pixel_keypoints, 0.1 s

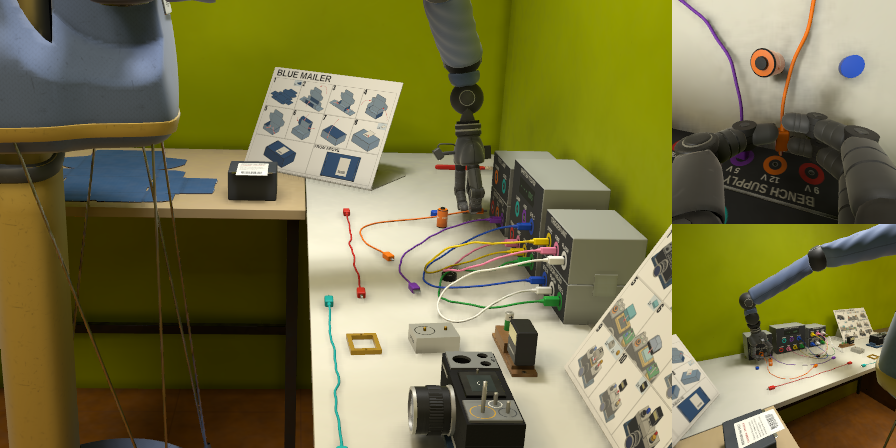R 316 -27 2088, 6 99 11, -6 -11 99, 6, tips 0 -18 159, 15 7 160, -15 15 161. Base. Camera 640, 3 -95 -31

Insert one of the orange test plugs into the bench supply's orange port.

R634407497637485498636483495t500512493i500491495m500489495
